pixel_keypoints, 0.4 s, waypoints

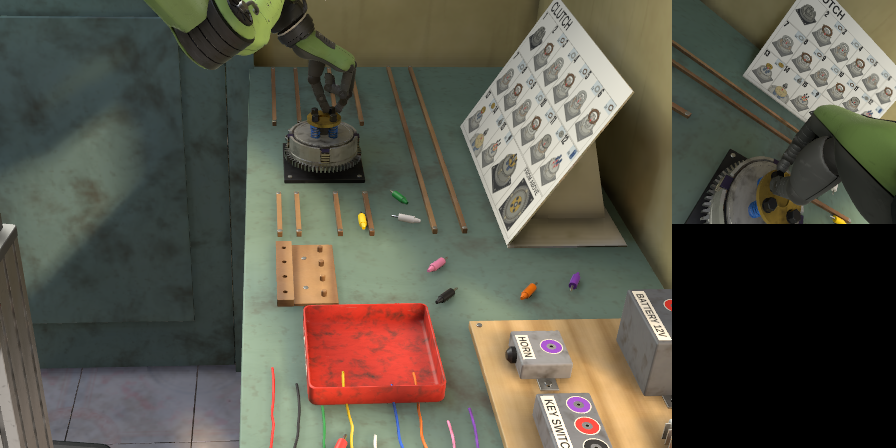R -6 -206 1673, -1 89 45, 100 1 -1, 0, tips 16 35 124, 16 57 125, 7 43 66, -10 41 58. Base. Camera 814, 3 -85 -53

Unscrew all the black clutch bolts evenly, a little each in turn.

R477223511492324498498321504t500510497i501493498m500501498r500501499 B500500500
